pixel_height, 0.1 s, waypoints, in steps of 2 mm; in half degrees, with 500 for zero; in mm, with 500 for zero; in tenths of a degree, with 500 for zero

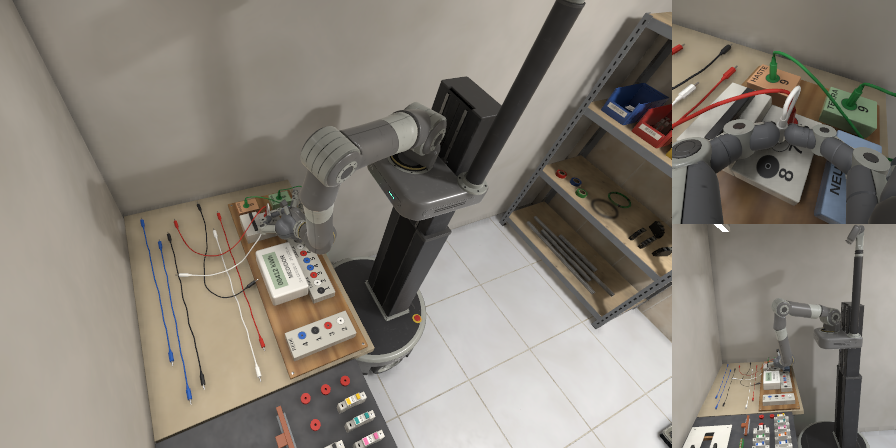R -124 1017 867, -63 45 64, 70 -4 72, 4, tips 0 -16 159, 30 123 158, 0 11 161, -30 126 156. Base. Camera 1952, 8 76 64, 99 -11 0

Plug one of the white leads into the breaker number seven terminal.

R270215467500500500496t500509494i500500500m500487493r500500500 B500500500
